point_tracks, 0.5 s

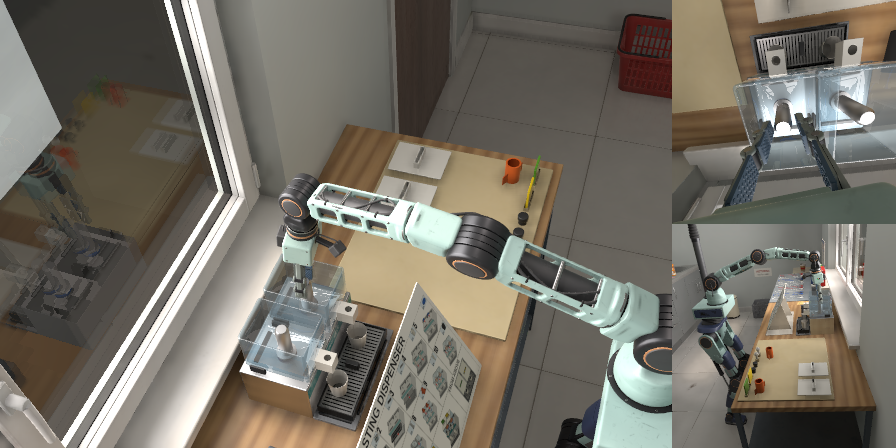R -69 124 1704, -1 63 78, -22 76 -61, 40. Base. Camera 1583, -8 -66 -75
0: (302.0, 246.6, 1.610)
1: (306.6, 268.9, 1.722)
2: (299.9, 291.2, 1.685)
base: (0.000, 0.000, 0.000)

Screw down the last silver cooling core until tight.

0: (302.3, 246.3, 1.611)
1: (293.8, 271.9, 1.717)
2: (313.4, 287.8, 1.692)
